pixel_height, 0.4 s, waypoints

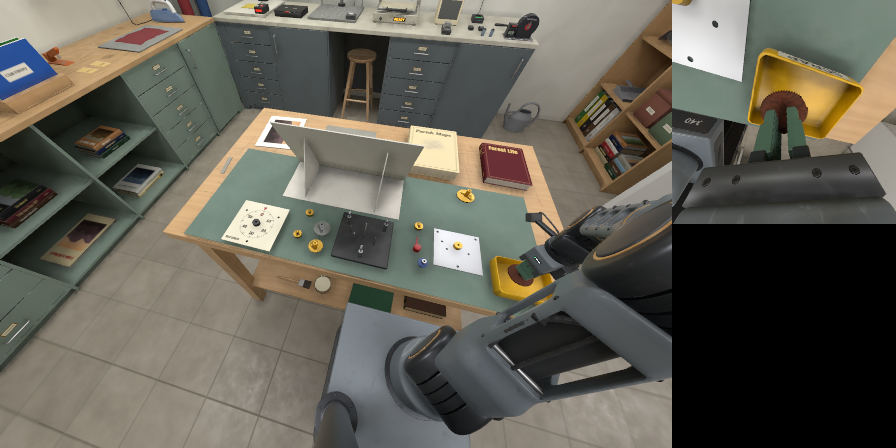R 487 536 222, 0 100 0, 97 0 24, 12. Camera 630, 0 83 56, 100 0 0

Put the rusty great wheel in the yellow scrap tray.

R538273091500500499489
